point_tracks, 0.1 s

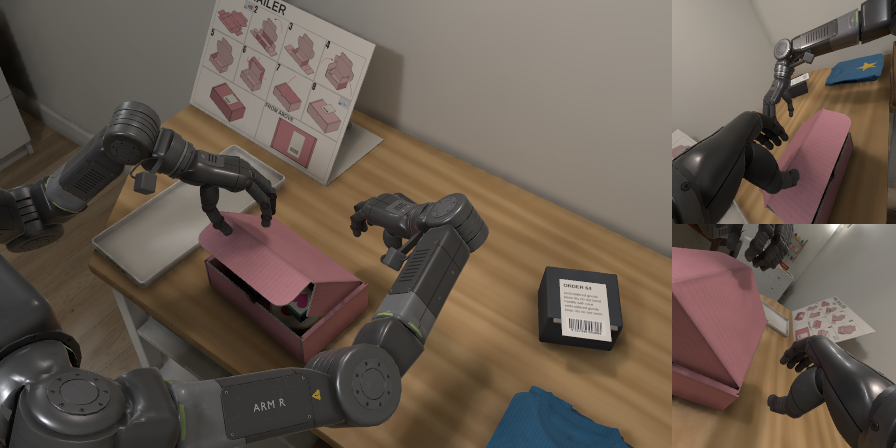R 62 33 1231, -17 51 84, -64 -71 29, 52, tips 15 13 124, 21 80 125, 4 80 125, -12 81 121, -28 83 109. L -142 -2 1141, 25 75 61, -96 26 7, 47, tips 15 -16 124, 21 -78 125, 4 -78 125, -12 -78 122, -28 -80 109. Base. Camera 1047, -1 -68 -74
0: (388.4, 205.2, 1.129)
1: (385.7, 257.6, 1.220)
2: (358.1, 227.4, 1.241)
3: (0.015, 0.013, 0.124)
4: (0.021, 0.080, 0.125)
5: (0.004, 0.080, 0.125)
6: (-0.012, 0.081, 0.121)
7: (-0.028, 0.083, 0.109)
10: (218.2, 160.5, 1.068)
11: (224.5, 227.5, 1.143)
12: (264.9, 216.4, 1.139)
13: (0.015, -0.016, 0.124)
14: (0.021, -0.078, 0.125)
15: (0.004, -0.078, 0.125)
16: (-0.012, -0.078, 0.122)
17: (-0.028, -0.080, 0.109)
base: (0.000, 0.000, 0.000)

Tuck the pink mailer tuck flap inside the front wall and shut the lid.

0: (365.7, 204.6, 1.170)
1: (365.3, 255.5, 1.261)
2: (339.0, 226.6, 1.282)
5: (0.004, 0.081, 0.125)
10: (229.9, 169.1, 1.065)
11: (233.6, 237.5, 1.136)
12: (274.3, 224.0, 1.139)
